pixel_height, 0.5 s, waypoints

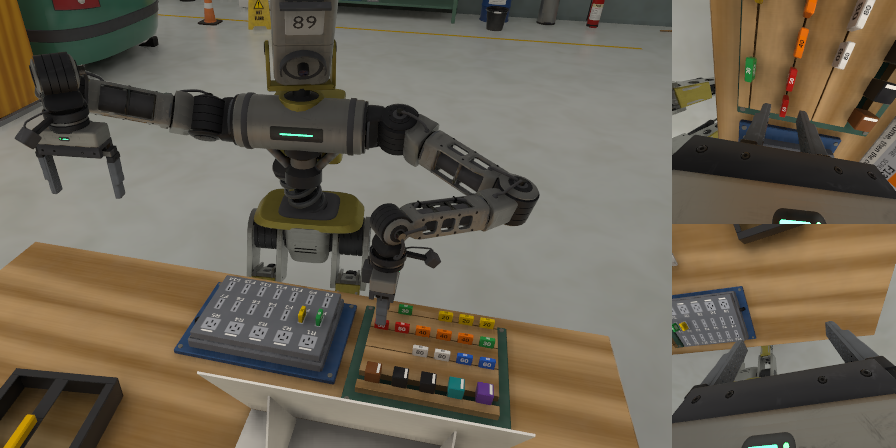R -442 475 835, 0 100 0, -99 0 12, 110. L 105 729 796, -1 100 0, -23 0 -97, 37. Base. Camera 790, 1 55 84, 100 -1 0

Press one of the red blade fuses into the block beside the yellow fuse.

R086187315 L381319038500500500500 B500500500
